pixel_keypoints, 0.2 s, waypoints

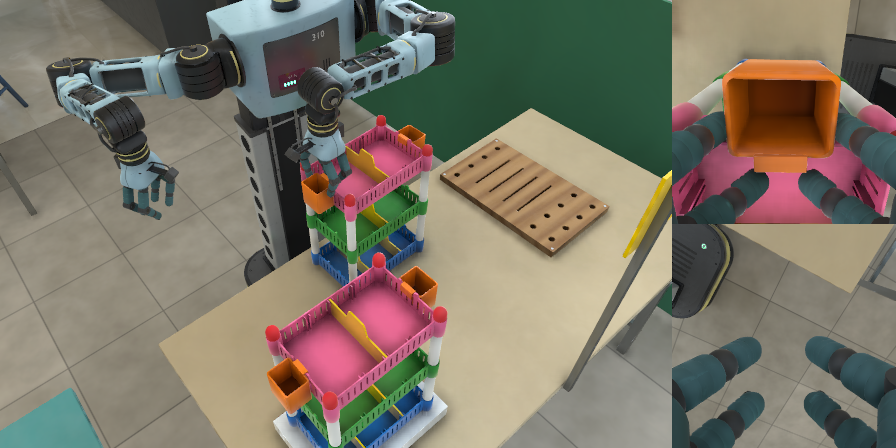R -378 -39 1173, 5 67 74, -40 69 -60, 23, tips 19 -20 131, 19 20 131, -19 20 131, -19 -20 131. L -21 -97 1197, 3 68 73, -65 -54 53, 51, tips 18 32 131, 19 -35 131, -19 -17 129, -19 17 129. Base. Camera 1144, -5 -68 -74

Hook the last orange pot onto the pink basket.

R302406500327459502313483498t500500500i500500500m500500500r500500500 L488376513482431508498450515t500489498i500520496m500503499r500497499 B500500500
